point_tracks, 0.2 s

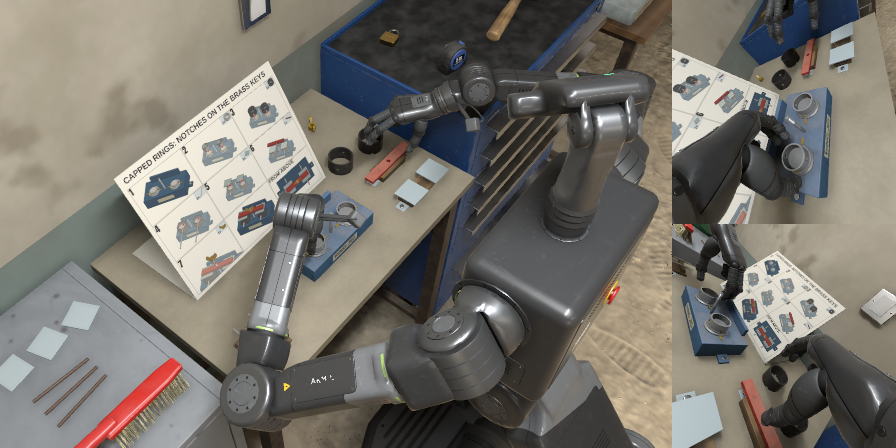R 120 -179 1474, -39 59 70, -91 -17 -37, 84, tips 15 -2 124, 24 96 126, 6 97 125, -10 40 66, -21 39 60. L -45 23 1348, -1 61 79, -6 79 -61, 55, tips 15 -12 124, 24 -82 126, 6 -81 125, -10 -40 66, -21 -39 59. Base. Camera 1157, 0 -62 -78
0: (415.7, 102.3, 1.390)
1: (410.1, 146.7, 1.493)
2: (368.3, 136.4, 1.455)
3: (0.015, -0.002, 0.124)
4: (0.024, 0.096, 0.126)
5: (0.006, 0.097, 0.125)
6: (-0.010, 0.040, 0.066)
7: (-0.021, 0.039, 0.060)
10: (311.1, 195.8, 1.253)
11: (310.8, 249.4, 1.325)
12: (313.9, 219.6, 1.371)
13: (0.015, -0.012, 0.124)
14: (0.024, -0.082, 0.126)
15: (0.006, -0.081, 0.125)
16: (-0.010, -0.040, 0.066)
17: (-0.021, -0.039, 0.059)
base: (0.000, 0.000, 0.000)

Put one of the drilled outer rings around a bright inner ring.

0: (409.6, 100.1, 1.402)
1: (405.5, 142.6, 1.507)
2: (365.3, 130.7, 1.480)
3: (0.015, 0.001, 0.125)
4: (0.024, 0.093, 0.126)
5: (0.006, 0.093, 0.125)
6: (-0.010, 0.041, 0.066)
7: (-0.021, 0.039, 0.059)
10: (295.7, 204.8, 1.216)
11: (297.2, 255.8, 1.297)
12: (299.7, 223.0, 1.337)
15: (0.006, -0.082, 0.125)
